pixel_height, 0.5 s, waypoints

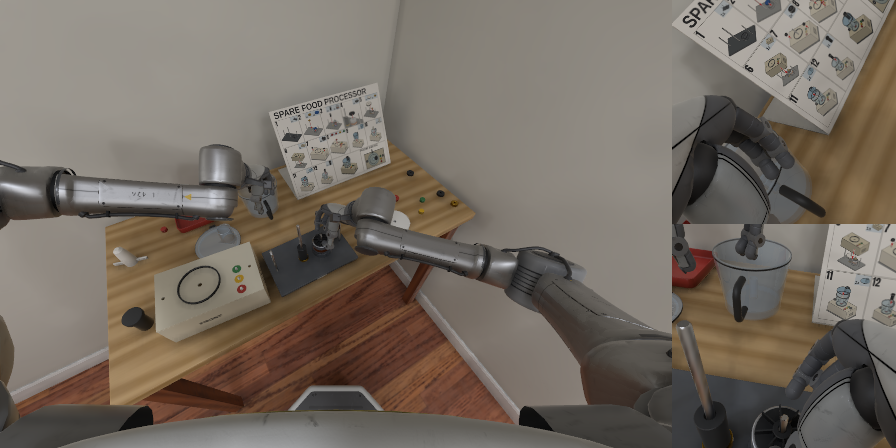R -45 606 429, -40 89 -23, -36 7 93, 27, tips 15 20 122, 17 80 124, 7 47 79, -11 44 70. L -201 534 506, -1 100 0, -10 0 -100, 58, tips 13 -14 134, 26 -88 136, 7 -88 136, -11 -43 71. Base. Head 0 52. Camera 685, 0 79 62, 100 0 0

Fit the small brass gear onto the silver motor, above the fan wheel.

R318228114502500501501t500500500i500500500m500500500r500499501 L264199151500500500501t500500500i500500500m500500500r500499500 B500500500
